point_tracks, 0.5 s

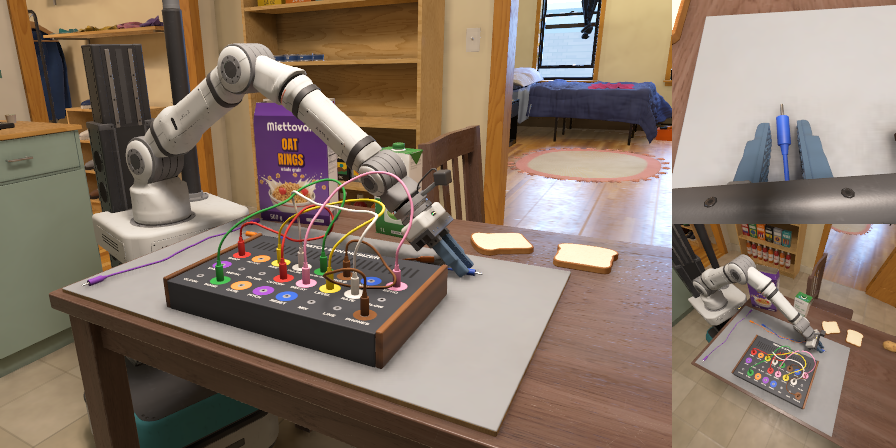R 229 76 954, 64 76 -11, -47 28 -83, 22. Base. Camera 392, -3 -95 -30
0: (418.3, 214.7, 0.967)
1: (465.2, 261.1, 0.972)
2: (458.8, 269.3, 0.936)
base: (0.000, 0.000, 0.000)

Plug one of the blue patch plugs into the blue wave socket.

0: (418.3, 214.9, 0.967)
1: (463.7, 263.4, 0.962)
2: (460.6, 267.3, 0.945)
